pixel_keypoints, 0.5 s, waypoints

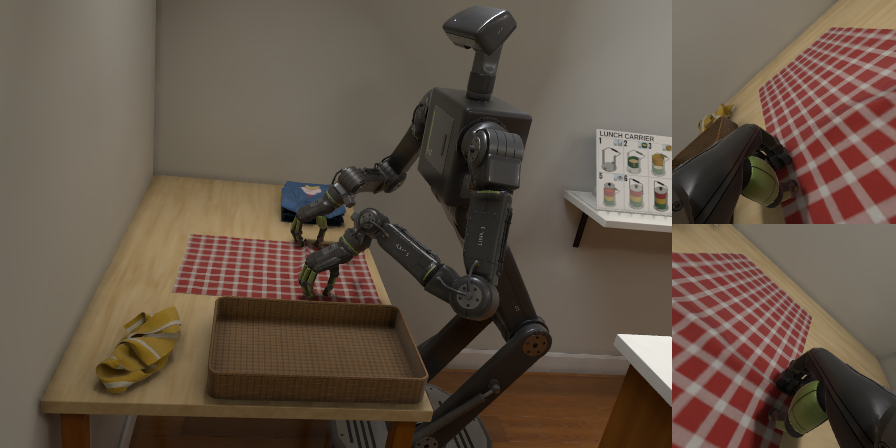R -84 53 1719, -15 91 38, -98 -8 -18, 28, tips 15 18 124, 21 61 125, 4 62 125, -13 63 121, -28 64 109. L -47 163 1464, -15 92 37, 98 9 18, 22, tips 14 -24 125, 21 -61 126, 4 -62 125, -12 -62 122, -28 -63 109. Base. Camera 722, 13 -92 -38

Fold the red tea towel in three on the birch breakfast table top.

R476470501477528500464526501t500499500i500490500m500491500r500491500l500490500 L487533501484600499476599502t501488500i500513499m500510500r500511500l500511500 B500500500
